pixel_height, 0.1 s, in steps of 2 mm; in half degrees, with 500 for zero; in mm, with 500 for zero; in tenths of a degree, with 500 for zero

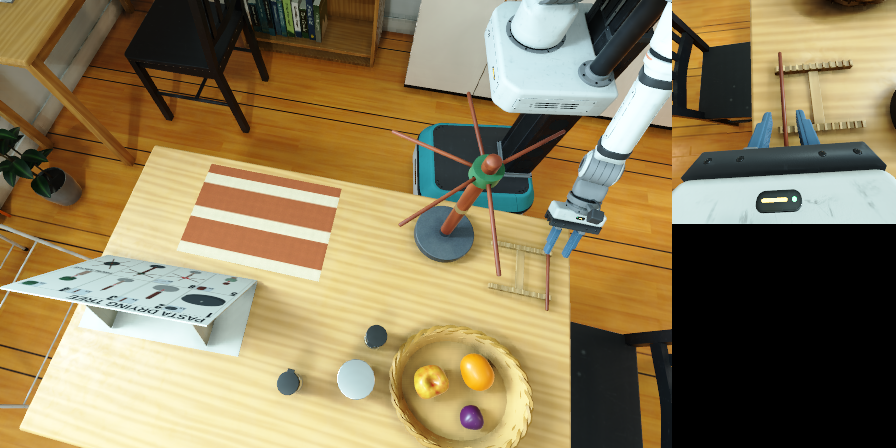R 538 907 295, -14 80 -59, -97 0 23, 34. Base. Camera 1719, -2 93 38, 100 2 0

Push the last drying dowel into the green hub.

R555251404500500500483
